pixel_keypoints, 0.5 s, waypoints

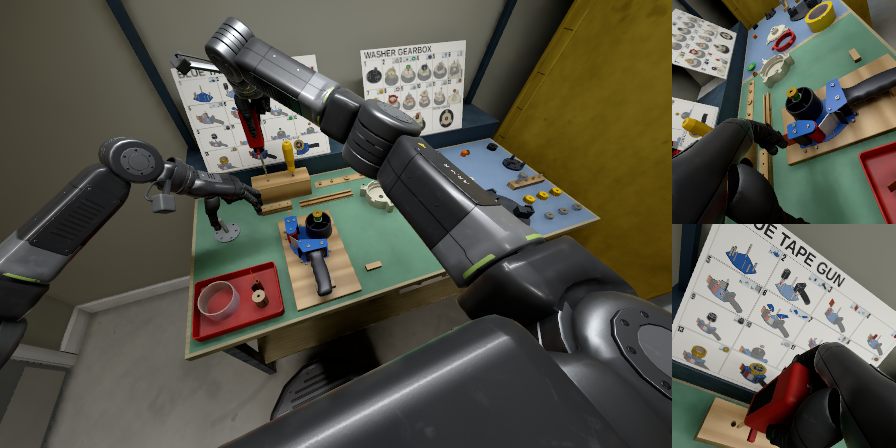R -223 -259 613, -7 63 77, -15 -77 61, 35, tips 11 20 124, 21 70 125, 4 71 125, -10 43 56, -22 42 51. L -235 -16 551, 0 63 78, -84 42 -34, 84, tips 15 3 125, 24 -97 126, 6 -97 125, -10 -40 66, -21 -39 60. Base. Head -22 51. Camera 577, 1 -63 -78

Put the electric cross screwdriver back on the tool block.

R407288524418366530418354513t508551475i499473491m501476490r500500500l500500500 L382430500379503497423474502t500500500m500500500r499500500l500500500 B500499500 E502499
